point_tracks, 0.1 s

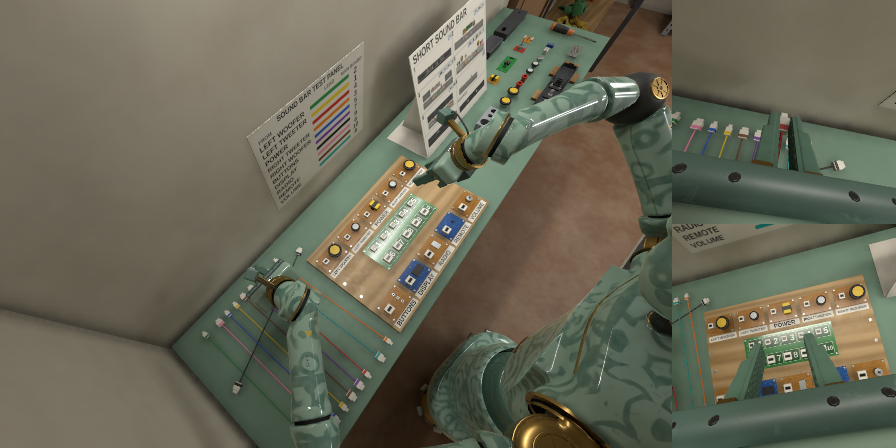R 208 -118 712, -35 14 93, 63 -70 34, 44. L -201 121 761, -62 -18 76, 63 -69 35, 11. Base. Camera 869, -6 -49 -87
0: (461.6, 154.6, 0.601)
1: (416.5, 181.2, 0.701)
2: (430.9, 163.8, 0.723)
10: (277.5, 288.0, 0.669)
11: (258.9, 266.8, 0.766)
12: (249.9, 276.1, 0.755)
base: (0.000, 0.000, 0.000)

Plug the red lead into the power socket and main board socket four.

0: (451.7, 170.8, 0.578)
1: (407.2, 197.0, 0.678)
2: (422.2, 178.4, 0.701)
10: (273.8, 281.1, 0.606)
11: (252.3, 260.7, 0.701)
12: (246.0, 267.2, 0.694)
